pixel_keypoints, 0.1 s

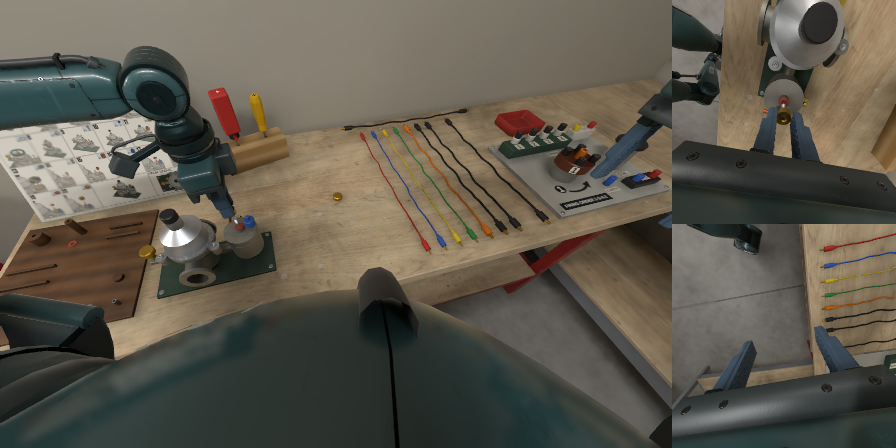R 364 -40 299, 0 61 79, -32 -75 58, 75. L -197 -33 448, 2 59 80, -33 -76 57, 18. Base. Head 8 53. Camera 1317, 0 -60 -80

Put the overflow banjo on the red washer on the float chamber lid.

R898294500 L361394513390466507392485514
